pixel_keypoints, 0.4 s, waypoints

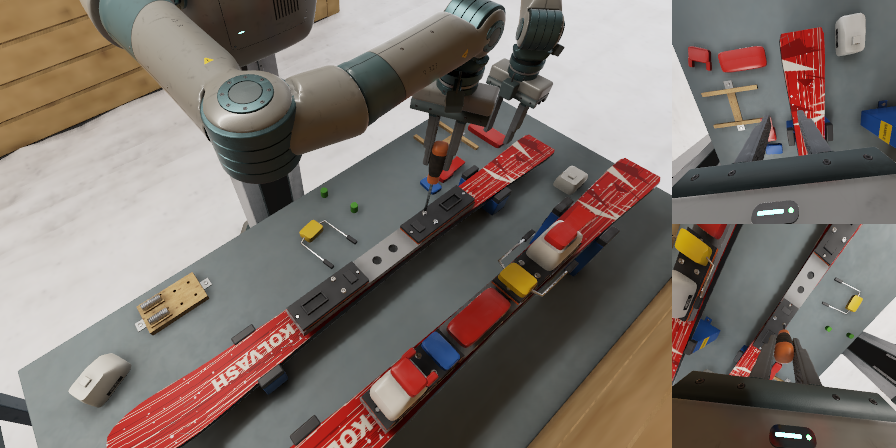R 199 -125 731, 4 58 81, -90 -32 28, 29. L 413 -234 953, 4 58 81, 62 62 -47, 50. Base. Camera 801, -4 -58 -81

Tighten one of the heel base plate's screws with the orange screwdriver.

R612327499603399513596406486 L677301500 B500500500
